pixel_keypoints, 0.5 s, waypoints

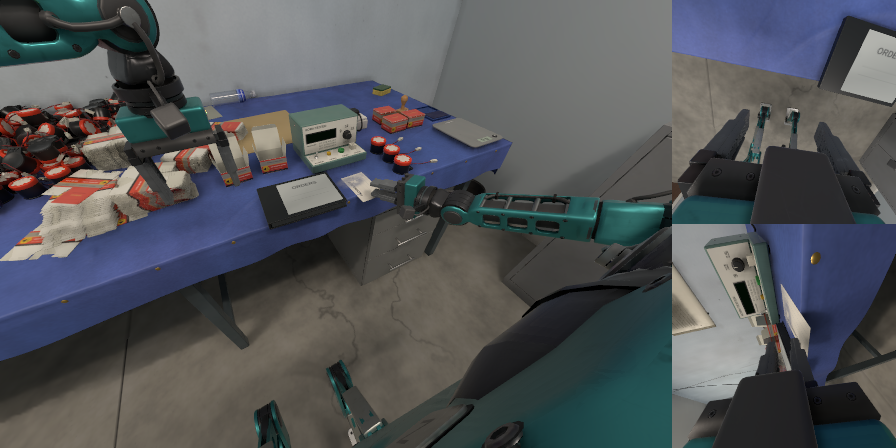R 111 -98 612, -75 -30 59, 16 78 61, 20. L -224 -65 375, 0 69 72, 89 -34 32, 94. Camera 1168, 0 -69 -72

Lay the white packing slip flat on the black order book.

R589485560546455504544472511 L326327501
